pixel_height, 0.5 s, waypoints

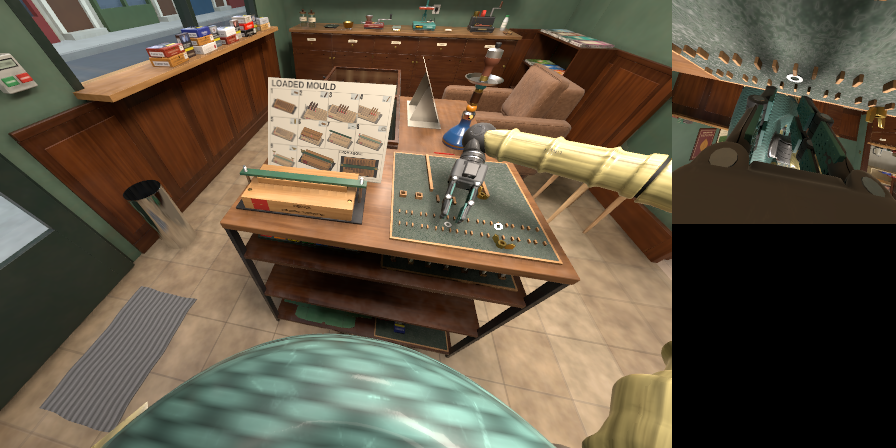R 322 436 433, -38 53 -76, 89 -1 -45, 30. Camera 492, 0 74 67, 100 0 0

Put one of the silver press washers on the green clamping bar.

R451217038499499501496
